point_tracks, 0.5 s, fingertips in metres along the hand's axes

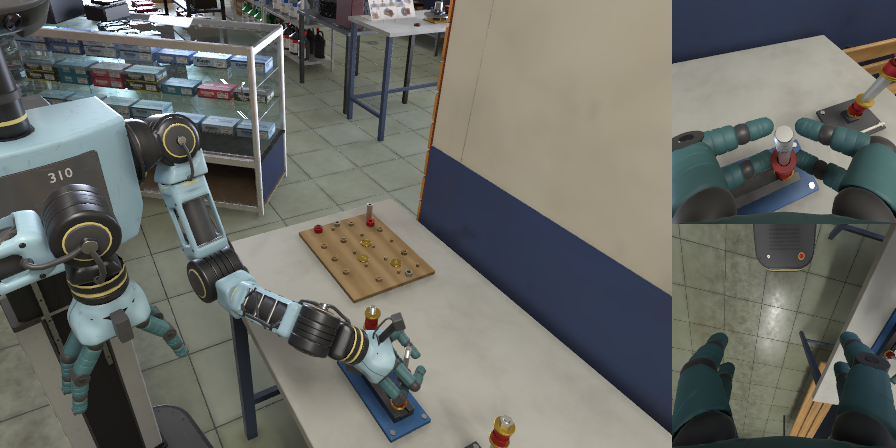R -270 183 619, -4 82 57, 74 -36 57, 112, tips 19 -66 131, 19 66 131, -19 66 131, -19 -66 131. L 144 258 841, 80 42 43, 13 57 -81, 17, tips 19 17 109, 19 -17 109, -19 -17 109, -19 17 109. Base. Camera 802, 3 -82 -57
0: (103.7, 296.0, 0.551)
1: (72.1, 393.1, 0.581)
2: (173.5, 339.3, 0.656)
3 thumb: (0.019, -0.066, 0.131)
4 index: (0.019, 0.066, 0.131)
5 middle: (-0.019, 0.066, 0.131)
6 ring: (-0.019, -0.066, 0.131)
10: (363.6, 349.4, 0.790)
11: (419.9, 379.1, 0.825)
12: (414.1, 361.6, 0.856)
13 thumb: (0.019, 0.017, 0.109)
14 index: (0.019, -0.017, 0.109)
15 middle: (-0.019, -0.017, 0.109)
16 ring: (-0.019, 0.017, 0.109)
base: (0.000, 0.000, 0.000)

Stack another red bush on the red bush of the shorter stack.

0: (104.2, 296.1, 0.551)
1: (72.4, 393.2, 0.581)
2: (173.8, 339.4, 0.656)
10: (361.8, 367.7, 0.816)
11: (417.0, 397.6, 0.849)
12: (410.5, 376.8, 0.885)
13 thumb: (0.019, 0.023, 0.109)
14 index: (0.019, -0.023, 0.109)
15 middle: (-0.019, -0.015, 0.105)
16 ring: (-0.019, 0.015, 0.106)
